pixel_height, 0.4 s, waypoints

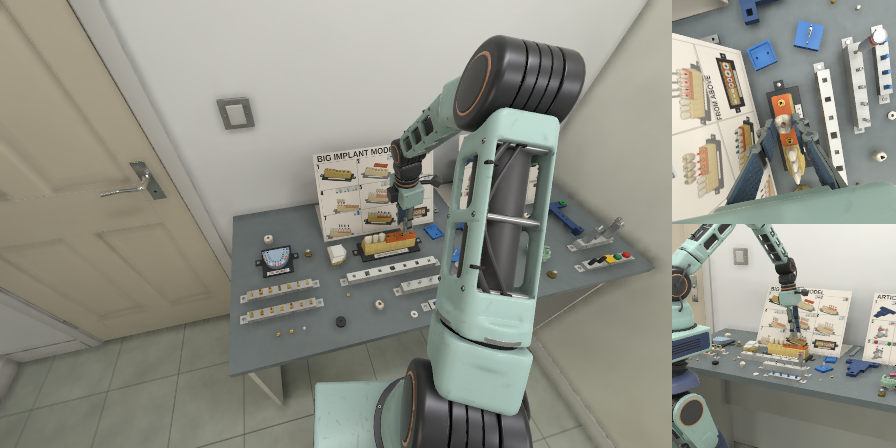R 218 628 570, 16 99 4, 27 0 -96, 29. Base. Camera 741, 0 74 67, 100 0 0

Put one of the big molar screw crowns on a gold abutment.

R402225102500500500471 B500500500
